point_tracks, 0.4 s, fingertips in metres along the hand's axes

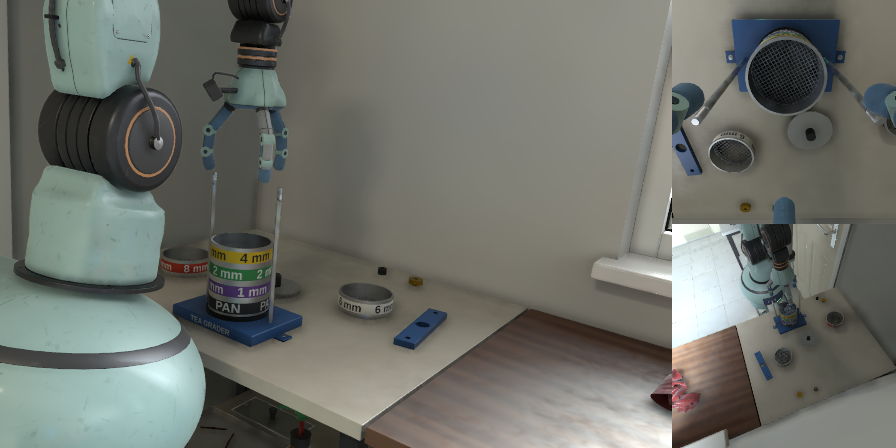R -133 -92 1011, -9 97 25, -41 -26 87, 116, tips 0 -66 147, 57 33 147, -57 33 147. Base. Camera 1168, 10 -97 -23
0: (254.5, 86.3, 0.982)
1: (263.9, 172.6, 0.952)
2: (238.0, 156.9, 1.070)
3 thumb: (0.000, -0.066, 0.147)
4 index: (0.057, 0.033, 0.147)
5 middle: (-0.057, 0.033, 0.147)
base: (0.000, 0.000, 0.000)

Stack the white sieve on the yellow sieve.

0: (302.5, 94.2, 1.020)
1: (312.9, 177.3, 0.989)
2: (282.5, 162.0, 1.108)
4 index: (0.057, 0.034, 0.147)
5 middle: (-0.057, 0.034, 0.147)
